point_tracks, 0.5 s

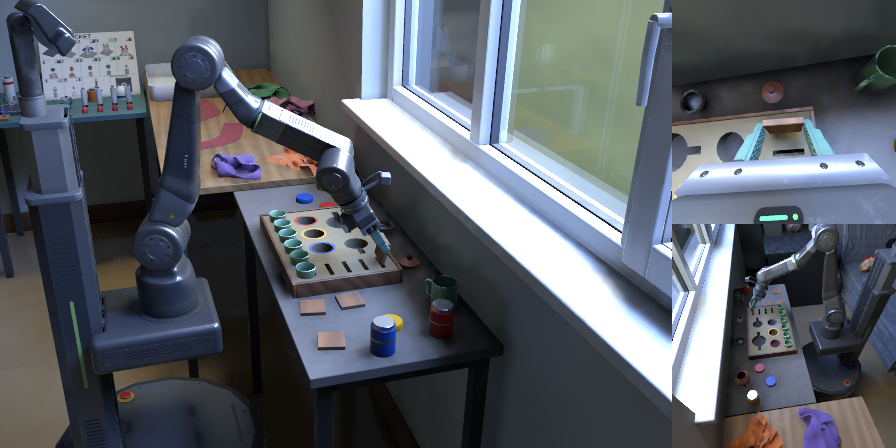R 103 39 1706, 47 69 55, 26 49 -83, 55. Base. Camera 1584, 0 -91 -42
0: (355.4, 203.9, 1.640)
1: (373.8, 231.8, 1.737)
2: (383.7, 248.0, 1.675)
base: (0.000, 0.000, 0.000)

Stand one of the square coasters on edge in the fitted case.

0: (351.4, 211.9, 1.648)
1: (374.0, 239.0, 1.739)
2: (382.8, 252.4, 1.684)
